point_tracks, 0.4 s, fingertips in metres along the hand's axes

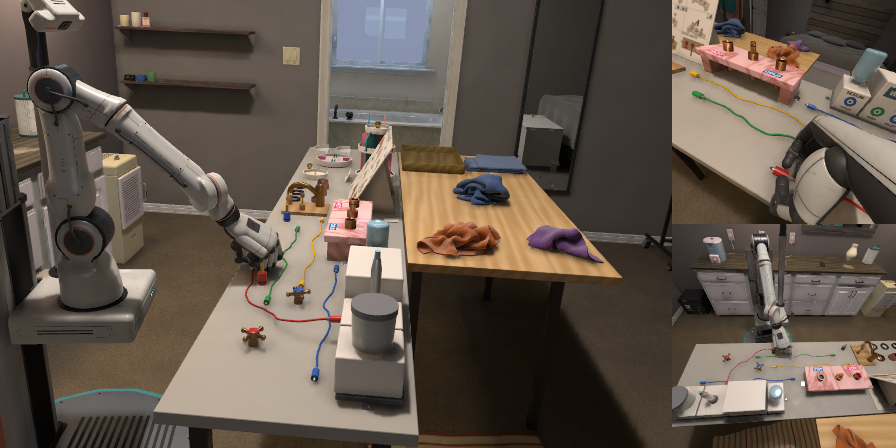R -225 118 1639, -15 75 64, 99 14 6, 4, tips 24 47 155, 25 85 156, 9 62 105, -14 57 94, -30 55 84. Base. Camera 672, 4 -94 -34
0: (257.7, 233.2, 1.562)
1: (250.9, 264.0, 1.639)
2: (259.5, 265.2, 1.640)
3 thumb: (0.024, 0.047, 0.155)
4 index: (0.025, 0.085, 0.156)
5 middle: (0.009, 0.062, 0.105)
6 ring: (-0.014, 0.057, 0.094)
7 little: (-0.030, 0.055, 0.084)
base: (0.000, 0.000, 0.000)

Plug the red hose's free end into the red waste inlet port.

0: (257.6, 233.4, 1.562)
1: (250.7, 264.2, 1.639)
2: (259.2, 265.3, 1.641)
3 thumb: (0.024, 0.045, 0.155)
4 index: (0.026, 0.078, 0.157)
6 ring: (-0.014, 0.058, 0.093)
7 little: (-0.030, 0.056, 0.084)
